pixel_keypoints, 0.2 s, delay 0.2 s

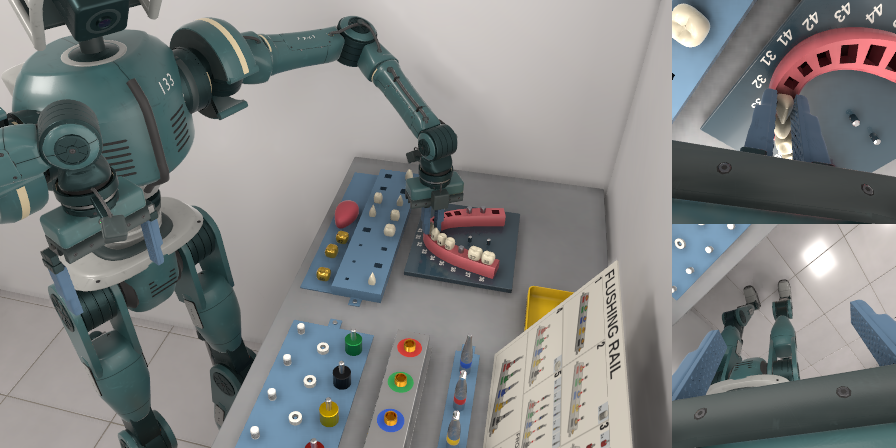R -279 69 822, 3 79 62, -67 47 -58, 110. L 205 6 1389, 4 79 61, 98 -16 15, 14. Base. Camera 923, -3 -79 -62

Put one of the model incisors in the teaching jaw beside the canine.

R257465500 L597435501599503500589505502
